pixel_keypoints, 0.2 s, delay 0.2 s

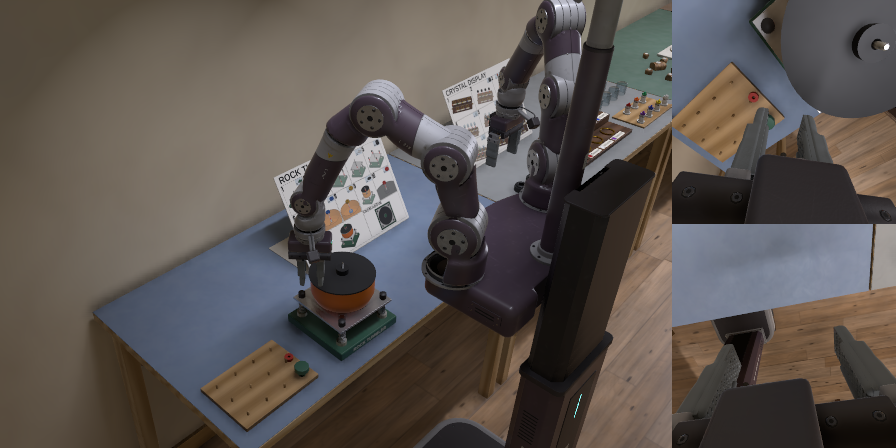R 456 -190 1870, 0 83 56, 70 -40 59, 94. L -56 127 1576, 1 82 58, 100 3 -6, 31. Base. Camera 1219, 0 -82 -57

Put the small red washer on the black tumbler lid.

R670337500 L455556491468619488447613494 B500500500
